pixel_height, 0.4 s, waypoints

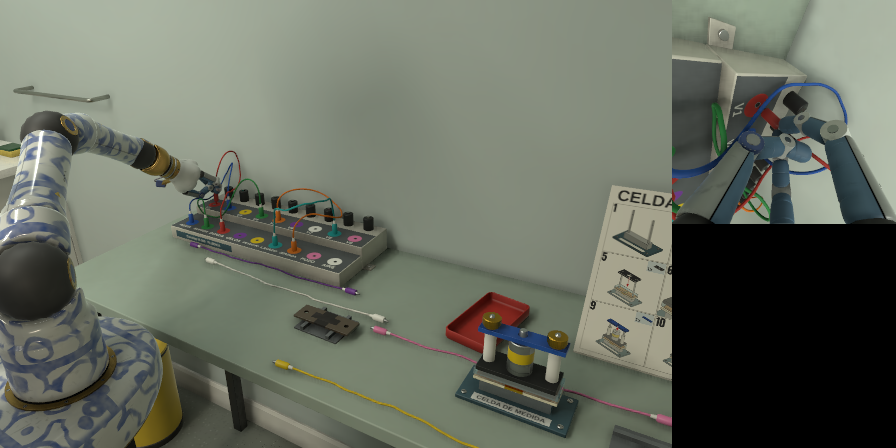R -359 528 1425, 53 62 58, 43 -78 45, 9, tips 0 21 119, 8 -2 140, -7 -1 140. Base. Camera 626, -2 41 91, 100 5 0

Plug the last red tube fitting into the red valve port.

R214187104500500500502t500500500i484498491m516497490 B500500500
